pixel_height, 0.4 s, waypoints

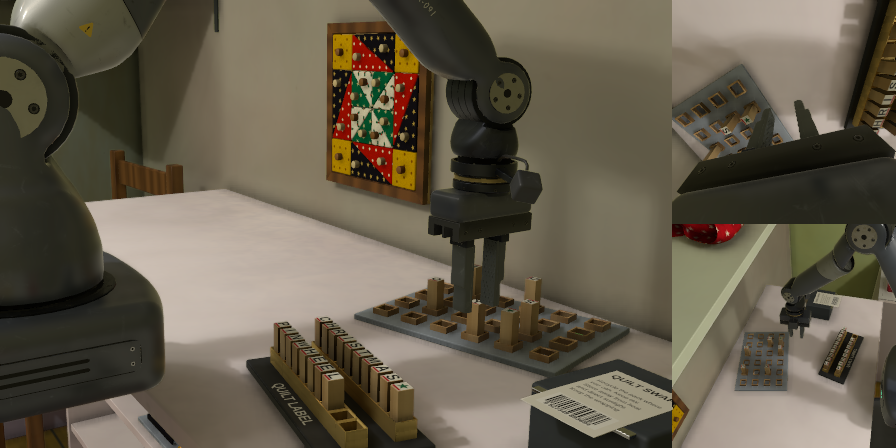R 156 267 846, -1 100 0, -81 -1 -59, 32. Base. Camera 351, 0 21 98, 100 -1 0

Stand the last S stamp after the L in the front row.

R531277083501485499500 B500500500
